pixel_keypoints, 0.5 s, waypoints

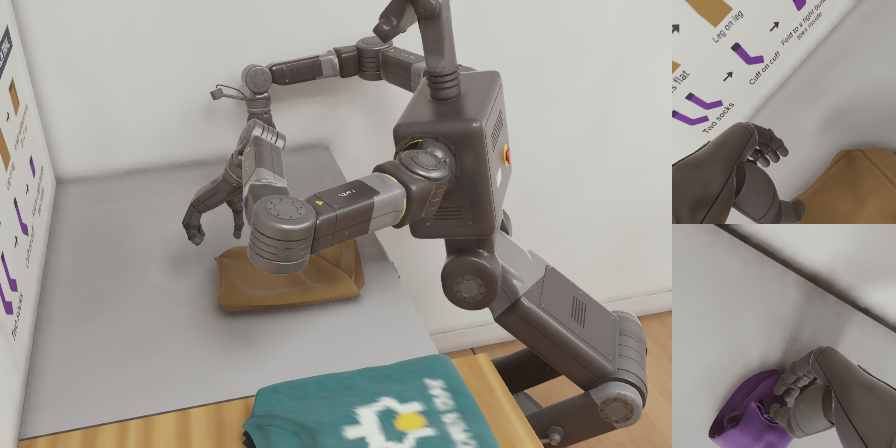R -198 -137 2066, 5 94 -35, 2 35 94, 10, tips 15 35 124, 21 59 125, 4 60 125, -13 60 121, -28 61 109. L -229 17 1620, 5 86 50, 100 -3 -5, 56, tips 15 -11 124, 21 -83 125, 4 -83 125, -13 -83 122, -28 -85 109. Base. Camera 1746, -5 -86 -50

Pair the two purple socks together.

R418341498419406504421413510t500492500i500507500m500506500r500507500l500508500 L375430500403511500362512500t500500500i500501500m500500500r500500500l500500500 B500500500
